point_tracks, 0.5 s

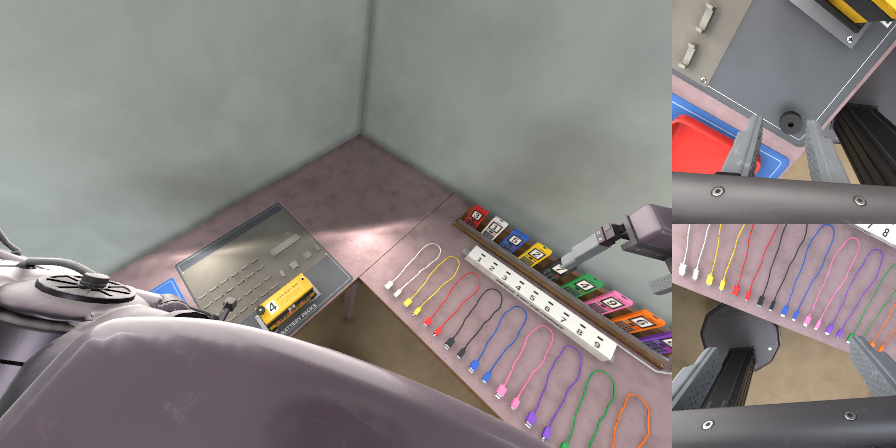R 430 75 377, 0 58 81, 94 28 -20, 110. L -278 345 663, 0 58 82, 95 27 -19, 35. Base. Head 20 54. Camera 1607, 0 -58 -81
0: (711.1, 227.9, 0.280)
1: (566.3, 258.8, 0.390)
2: (664.7, 285.8, 0.364)
10: (214.8, 342.3, 0.565)
11: (241.3, 354.1, 0.657)
12: (223.6, 346.6, 0.668)
base: (0.000, 0.000, 0.000)
head: (0.351, 0.950)

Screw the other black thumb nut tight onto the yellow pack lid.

0: (711.2, 228.1, 0.280)
1: (566.3, 258.9, 0.390)
2: (664.8, 285.9, 0.365)
10: (219.0, 352.9, 0.577)
11: (245.8, 358.2, 0.677)
12: (225.4, 360.3, 0.674)
